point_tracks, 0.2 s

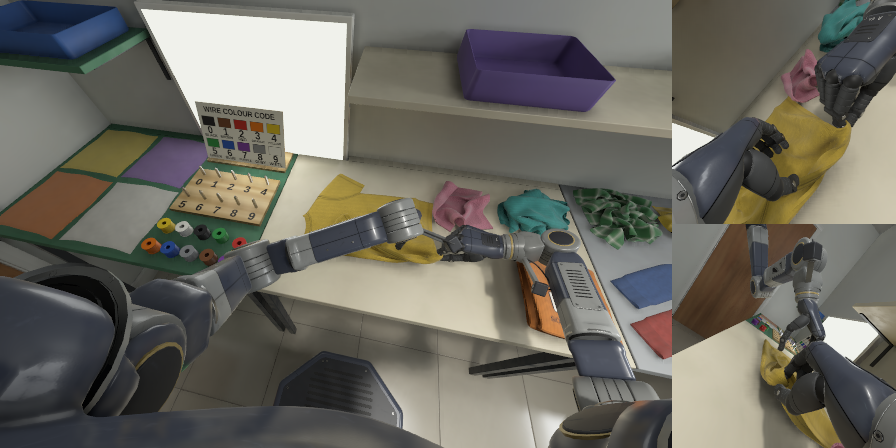R 279 85 648, -56 36 75, -80 -49 -36, 0, tips 16 40 122, 17 56 123, 7 45 63, -10 43 56, -22 42 51. L 178 37 652, 0 57 82, -47 72 -50, 41, tips 15 -20 124, 21 -75 125, 4 -76 125, -12 -76 121, -28 -78 109. Base. Head 11 55. Camera 1411, 0 -57 -82
0: (486.6, 241.4, 0.558)
1: (442.7, 256.9, 0.652)
2: (437.9, 253.5, 0.645)
3: (0.016, 0.040, 0.122)
4: (0.017, 0.056, 0.123)
5: (0.007, 0.045, 0.063)
6: (-0.010, 0.043, 0.056)
7: (-0.022, 0.042, 0.051)
10: (413.6, 209.0, 0.554)
11: (397.7, 245.6, 0.637)
12: (405.4, 228.4, 0.668)
13: (0.015, -0.020, 0.124)
14: (0.021, -0.075, 0.125)
15: (0.004, -0.076, 0.125)
16: (-0.012, -0.076, 0.121)
17: (-0.028, -0.078, 0.109)
base: (0.000, 0.000, 0.000)
head: (0.197, 0.958)

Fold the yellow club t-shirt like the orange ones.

0: (486.6, 241.4, 0.558)
1: (442.8, 256.8, 0.652)
2: (438.0, 253.5, 0.644)
3: (0.016, 0.046, 0.120)
4: (0.017, 0.050, 0.121)
7: (-0.021, 0.041, 0.052)
10: (411.6, 216.4, 0.556)
11: (396.0, 250.7, 0.642)
12: (403.6, 235.6, 0.668)
13: (0.015, -0.027, 0.123)
14: (0.021, -0.071, 0.124)
15: (0.004, -0.074, 0.124)
16: (-0.012, -0.073, 0.121)
17: (-0.028, -0.075, 0.109)
